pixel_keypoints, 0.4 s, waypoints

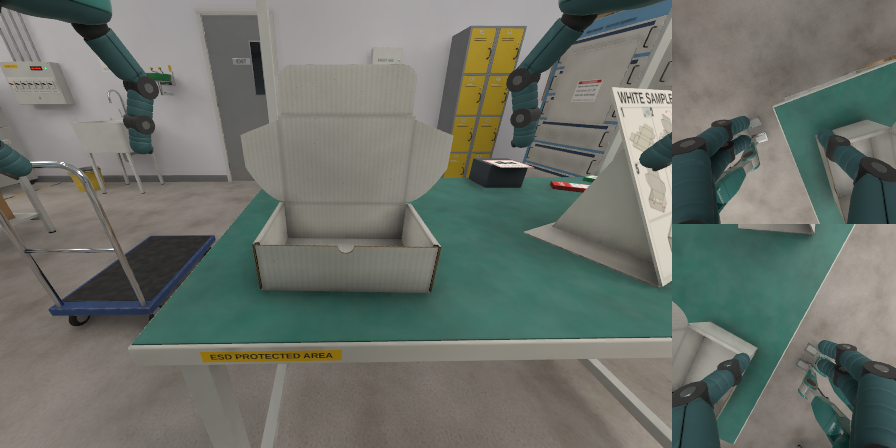R 214 -75 211, 12 86 50, 53 37 -76, 75, tips 0 -47 146, 12 45 146, -12 45 147. L -216 -68 208, -13 87 47, 39 -39 84, 75, tips 0 46 146, 12 -45 147, -12 -45 147. Base. Head 0 26. Camera 241, 0 -90 -43

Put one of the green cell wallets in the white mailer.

R822106503689363495827379512t500500500i500500500m500500500 L180112504308372509158394491t500500500i500500500m500500500 B500487500
